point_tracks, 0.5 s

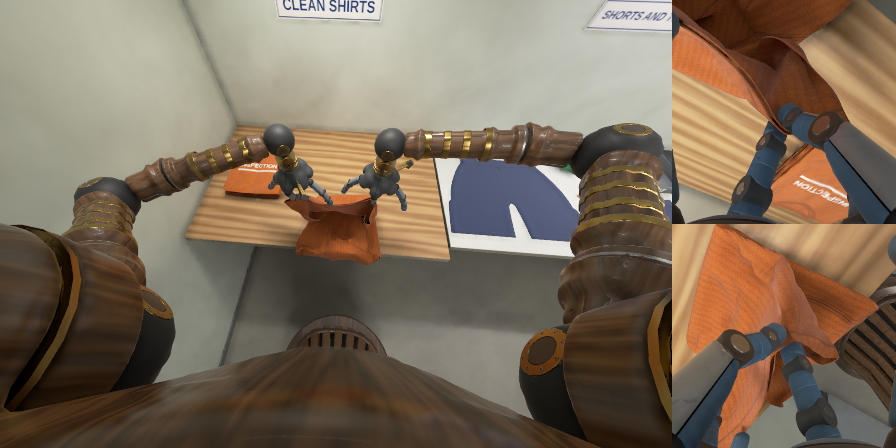R 142 -94 841, 0 39 92, -31 87 -37, 0, tips 0 -11 182, 116 0 177, 1 7 183, -116 0 176. L -133 -110 850, 6 39 92, -31 88 -36, 0, tips 0 6 181, 116 0 177, -3 -10 183, -127 0 172. Base. Head 5 60. Camera 1698, 0 -50 -87
0: (378.3, 179.6, 0.730)
1: (373.4, 195.7, 0.844)
2: (372.1, 200.1, 0.837)
3: (0.000, -0.011, 0.182)
4: (0.116, 0.000, 0.177)
5: (0.001, 0.007, 0.183)
6: (-0.116, 0.000, 0.176)
10: (292.5, 175.4, 0.740)
11: (299.0, 196.1, 0.846)
12: (300.9, 191.7, 0.853)
13: (0.000, 0.006, 0.181)
14: (0.116, 0.000, 0.177)
15: (-0.003, -0.010, 0.183)
16: (-0.127, 0.000, 0.172)
base: (0.000, 0.000, 0.000)
head: (0.086, 1.047)

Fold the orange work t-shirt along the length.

0: (379.1, 167.3, 0.728)
1: (373.5, 185.6, 0.841)
2: (372.2, 189.9, 0.833)
3: (0.000, 0.021, 0.161)
5: (0.000, -0.037, 0.152)
10: (291.7, 163.1, 0.737)
11: (298.2, 186.0, 0.843)
12: (300.2, 181.7, 0.850)
13: (0.000, -0.022, 0.162)
15: (0.000, 0.036, 0.152)
16: (-0.129, 0.000, 0.171)
